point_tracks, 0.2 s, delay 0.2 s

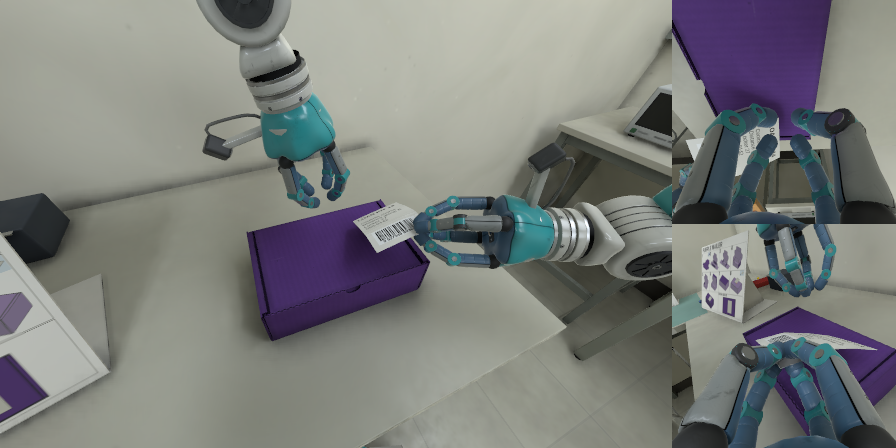R 108 6 315, -98 -4 19, 18 25 95, 0, tips 0 -5 123, 7 0 123, 0 7 122, -8 0 122. L -23 -46 355, 22 64 74, -88 -20 44, 22, tips 0 18 123, 17 0 123, 0 -18 123, -17 0 123. Base. Head -3 44. Camera 375, 0 -72 -70
0: (533.1, 232.6, 0.292)
1: (423.9, 225.7, 0.306)
2: (421.5, 229.5, 0.325)
3: (0.000, -0.005, 0.123)
4: (0.007, 0.000, 0.123)
5: (0.000, 0.007, 0.122)
6: (-0.008, 0.000, 0.122)
10: (287.3, 104.6, 0.266)
11: (306.1, 187.5, 0.364)
12: (331.9, 191.8, 0.346)
13: (0.000, 0.018, 0.123)
14: (0.017, 0.000, 0.123)
15: (0.000, -0.018, 0.123)
16: (-0.017, 0.000, 0.123)
base: (0.000, 0.000, 0.000)
head: (-0.046, 0.768)

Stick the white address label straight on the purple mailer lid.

0: (468.6, 221.9, 0.321)
1: (371.6, 220.4, 0.330)
2: (371.7, 224.1, 0.349)
3: (0.001, 0.008, 0.114)
4: (-0.011, 0.000, 0.112)
5: (0.003, -0.006, 0.114)
6: (0.002, -0.005, 0.118)
10: (308.9, 105.5, 0.285)
11: (322.7, 183.5, 0.383)
12: (348.4, 186.6, 0.365)
16: (-0.018, 0.000, 0.123)
base: (0.000, 0.000, -0.001)
